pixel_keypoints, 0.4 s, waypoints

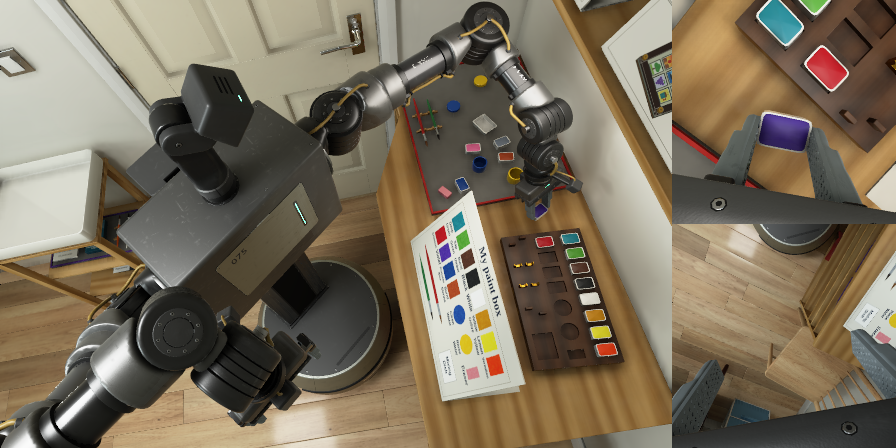R -74 239 670, 16 41 90, 66 -72 21, 110. L 521 -39 1152, 32 61 73, -81 58 -13, 41. Base. Camera 1178, -16 -41 -90

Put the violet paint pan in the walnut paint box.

R425723500 L717468468700521474721513465 B500500500
